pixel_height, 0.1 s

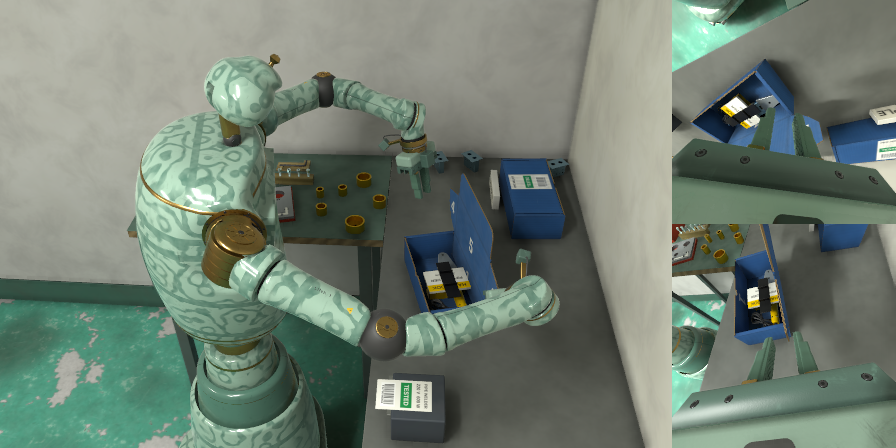R 299 1037 1050, -9 67 73, 99 0 12, 27. L 172 1025 1443, 17 97 -19, 66 3 75, 26. Base. Camera 1222, -3 61 79, 100 5 0

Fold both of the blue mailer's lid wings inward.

R499297185 L420179210498520499500 B500500500
